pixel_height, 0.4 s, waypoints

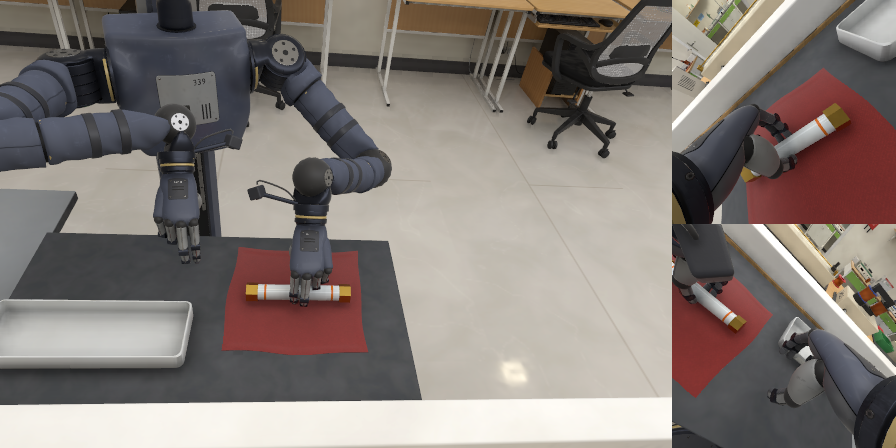R -213 651 675, 0 100 0, 17 0 -98, 57, tips 15 11 124, 24 83 126, 6 83 125, -10 40 66, -21 39 60. L -5 714 628, 0 100 0, -5 0 100, 26, tips 15 -25 124, 24 -65 125, 6 -65 125, -10 -43 56, -22 -42 51. Base. Camera 739, 6 65 76, 100 -9 0

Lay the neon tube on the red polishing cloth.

R191243088500500500501t500500500i500500500m500500500r500500500l500500500 L298290024500500500518t500511500i500488500m500487500r500501502l500501502 B500500500
